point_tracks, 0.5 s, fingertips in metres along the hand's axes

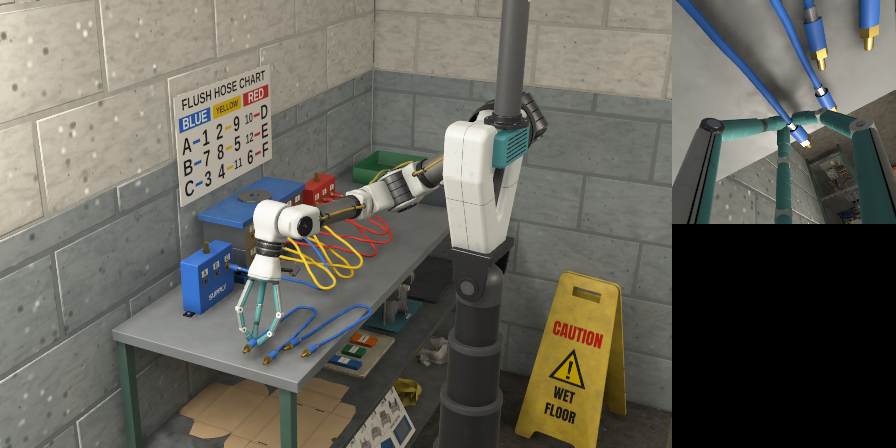R -193 271 1957, -17 98 9, 6 10 -99, 2, tips 0 -3 197, 12 9 198, -4 2 197. Base. Camera 1027, 1 -93 -38
0: (261.3, 288.3, 1.946)
1: (253.2, 336.8, 1.968)
2: (252.9, 339.1, 1.946)
3 thumb: (0.000, -0.003, 0.197)
4 index: (0.012, 0.009, 0.198)
5 middle: (-0.004, 0.002, 0.197)
base: (0.000, 0.000, 0.000)

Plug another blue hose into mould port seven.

0: (265.5, 239.8, 1.952)
1: (265.6, 280.5, 2.026)
2: (251.4, 290.7, 1.962)
3 thumb: (0.000, 0.028, 0.181)
4 index: (-0.031, -0.018, 0.173)
5 middle: (0.036, -0.021, 0.171)
